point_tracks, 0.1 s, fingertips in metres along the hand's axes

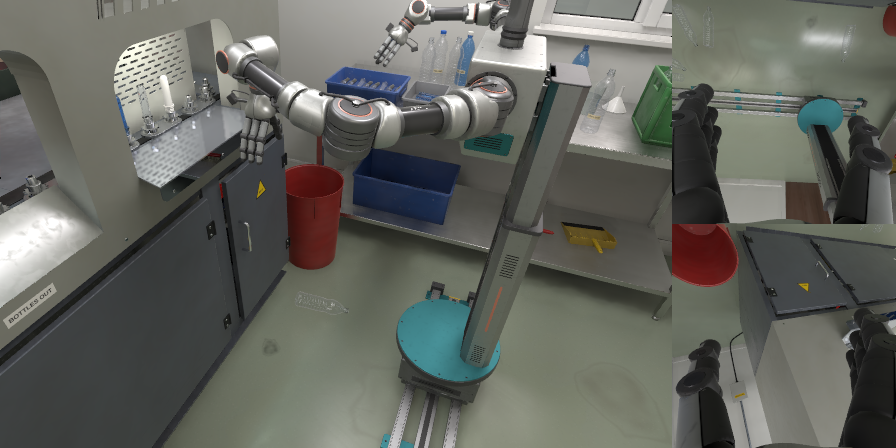R 179 -666 1747, -62 74 26, -2 32 -95, 126, tips 0 -75 145, 23 74 147, 0 74 147, -23 74 147. L -187 -209 1146, -3 80 59, 36 -54 76, 126, tips 0 76 145, 23 -74 147, 0 -74 147, -23 -74 147. Base. Camera 1712, 3 -80 -59
0: (398.5, 33.6, 1.716)
1: (377.7, 59.7, 1.817)
2: (380.6, 58.1, 1.678)
3 thumb: (0.000, -0.075, 0.145)
4 index: (0.023, 0.074, 0.147)
5 middle: (0.000, 0.074, 0.147)
6 ring: (-0.023, 0.074, 0.147)
10: (261.5, 100.3, 1.074)
11: (277.4, 133.6, 1.201)
12: (250.6, 156.0, 1.090)
13 thumb: (0.000, 0.076, 0.145)
14 index: (0.023, -0.074, 0.147)
15 middle: (0.000, -0.074, 0.147)
16 ring: (-0.023, -0.074, 0.147)
base: (0.000, 0.000, 0.000)

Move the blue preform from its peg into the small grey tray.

0: (393.1, 32.9, 1.707)
1: (365.3, 52.7, 1.789)
2: (371.2, 49.7, 1.650)
10: (261.5, 100.3, 1.075)
11: (277.4, 133.7, 1.201)
12: (250.6, 156.0, 1.090)
